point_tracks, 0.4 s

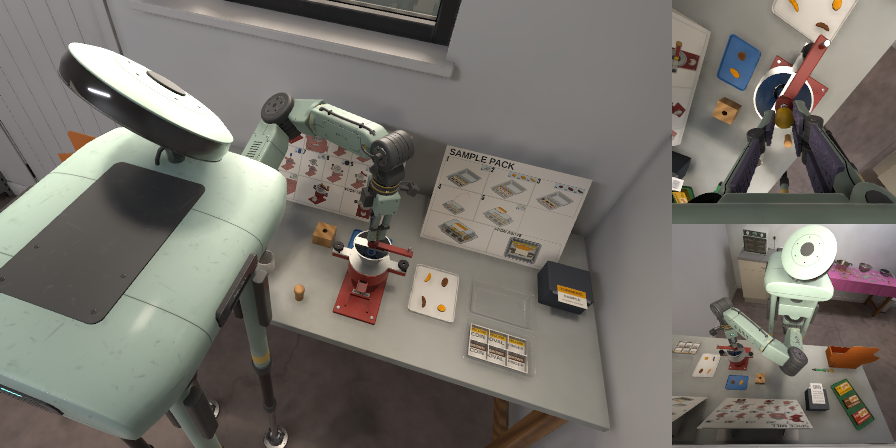R 97 13 1026, -7 66 74, 23 74 -64, 22. Base. Camera 1004, 7 -67 -74
0: (381.5, 193.6, 0.937)
1: (371.5, 222.0, 1.039)
2: (376.3, 234.6, 1.013)
base: (0.000, 0.000, 0.000)

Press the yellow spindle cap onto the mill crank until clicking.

0: (381.6, 198.1, 0.950)
1: (372.4, 227.1, 1.050)
2: (376.2, 237.0, 1.028)
